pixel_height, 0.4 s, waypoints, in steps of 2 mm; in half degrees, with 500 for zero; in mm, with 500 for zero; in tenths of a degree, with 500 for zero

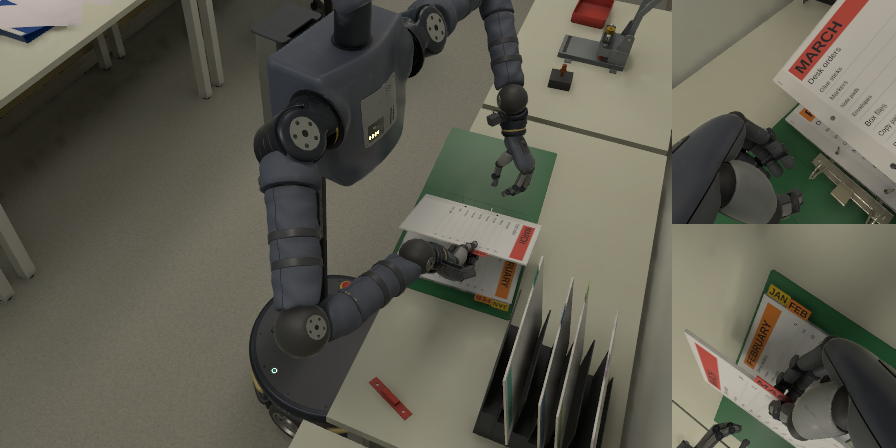R 305 1089 942, 61 8 78, 14 97 -21, 0, tips 16 42 124, 22 56 124, 5 55 125, -12 52 121, -28 54 109. L 420 1134 1184, -36 93 -10, -68 -19 71, 20, tips 15 -29 124, 21 -64 125, 3 -64 125, -13 -65 121, -27 -68 109. Base. Camera 1990, 0 73 68, 100 0 0

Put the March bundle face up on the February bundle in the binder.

R466254433506500502500t499530483i499487495m500488494r501498499 L500186428500500500501t500500500i500499500m500500500r500500500l500500500 B500500500
